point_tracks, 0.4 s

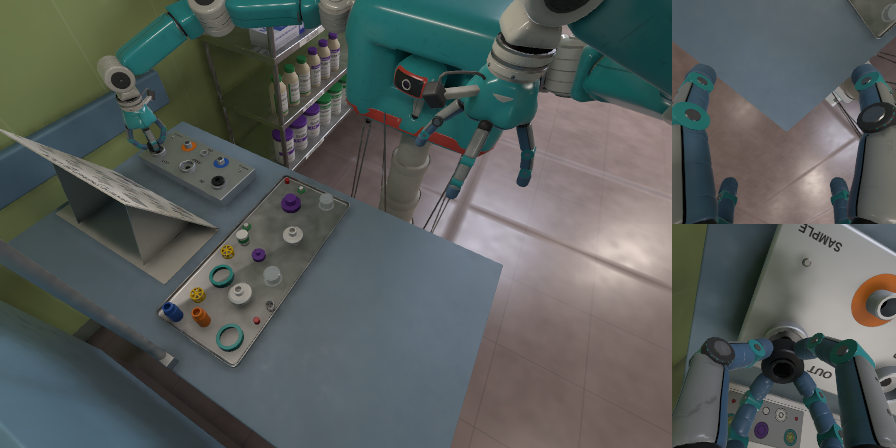R -552 -243 963, -4 60 80, 62 64 -45, 29, tips 0 -21 123, 20 0 122, 0 21 123, -23 0 121. L 188 -92 447, -3 59 80, -85 -43 29, 126, tips 0 73 123, 73 0 123, 0 -73 123, -73 0 123. Base. Camera 1578, 3 -59 -81
0: (133.2, 106.9, 0.867)
1: (148.9, 138.1, 0.974)
2: (154.7, 146.6, 0.953)
3: (0.000, -0.021, 0.123)
4: (0.020, 0.000, 0.122)
5: (0.000, 0.021, 0.123)
6: (-0.023, 0.000, 0.121)
10: (509.7, 74.1, 0.350)
11: (420.7, 138.6, 0.468)
12: (522.8, 177.9, 0.426)
13: (0.000, 0.073, 0.123)
14: (0.073, 0.000, 0.123)
15: (0.000, -0.073, 0.123)
16: (-0.073, 0.000, 0.123)
base: (0.000, 0.000, 0.000)

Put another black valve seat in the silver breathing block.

0: (135.6, 109.0, 0.875)
1: (151.9, 141.0, 0.978)
2: (155.9, 146.9, 0.963)
3: (0.000, -0.009, 0.118)
4: (0.008, -0.001, 0.117)
5: (0.002, 0.005, 0.116)
6: (-0.014, -0.001, 0.117)
10: (509.7, 73.9, 0.351)
11: (420.7, 138.4, 0.468)
12: (522.8, 177.7, 0.426)
